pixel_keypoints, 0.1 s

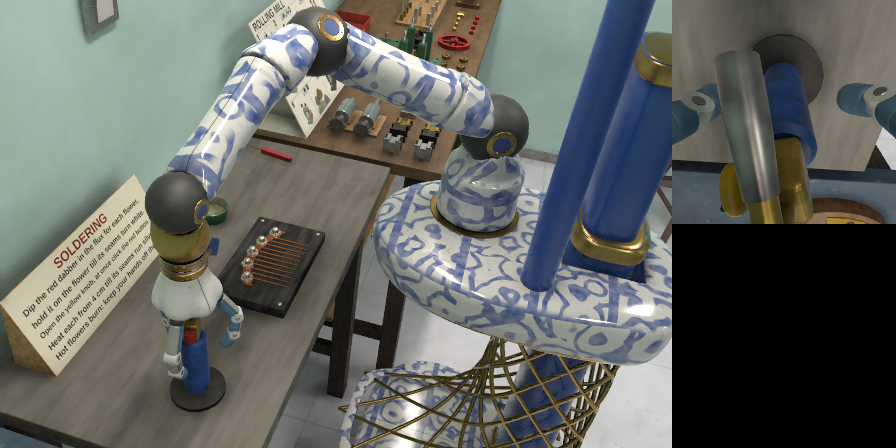R -204 174 933, -5 79 61, 75 44 -50, 75, tips 0 -46 146, 39 23 146, -39 22 146. Base. Camera 821, 6 -79 -61

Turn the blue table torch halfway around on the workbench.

R351588500339656497377704502t500505497i496497496m505498496
